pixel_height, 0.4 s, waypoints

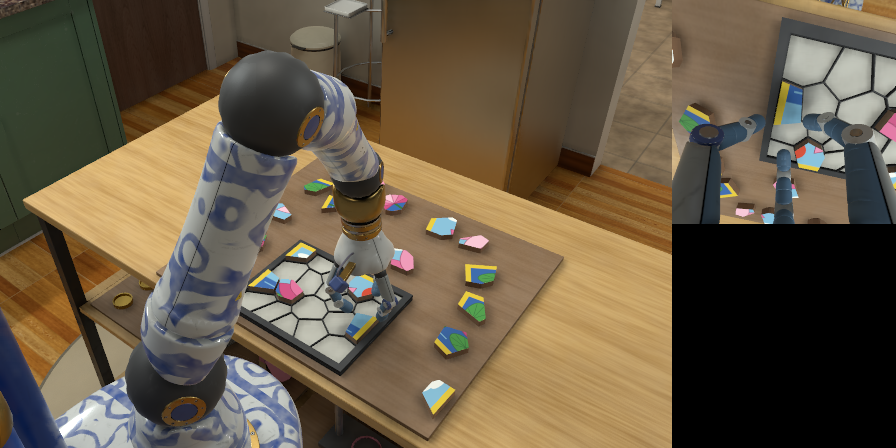R 39 768 760, 8 100 -2, -56 6 82, 49, tips 0 -33 146, 29 16 146, -27 15 146. Base. Camera 828, -1 62 78, 100 2 0

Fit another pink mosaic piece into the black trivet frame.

R424261061500464504509t500496500i503502500m495503500 B500500500
